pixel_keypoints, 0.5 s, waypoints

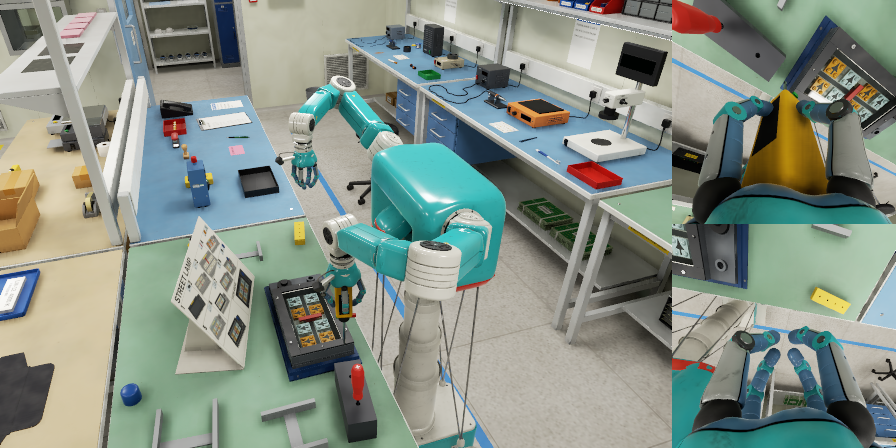R -102 -136 1664, 3 85 53, 30 -51 81, 17, tips 0 -15 123, 16 0 123, 0 15 123, -15 0 123. L 21 197 1229, 4 85 53, -100 7 -3, 35, tips 0 26 122, 24 0 122, 0 -22 122, -24 0 122. Base. Camera 1071, -3 -85 -53

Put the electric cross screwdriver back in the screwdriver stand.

R467390500467444498472434503i500500499m500500500r500500500 L513587443505648444522644447t499475487i464491475m493540470r541492469 B500500500
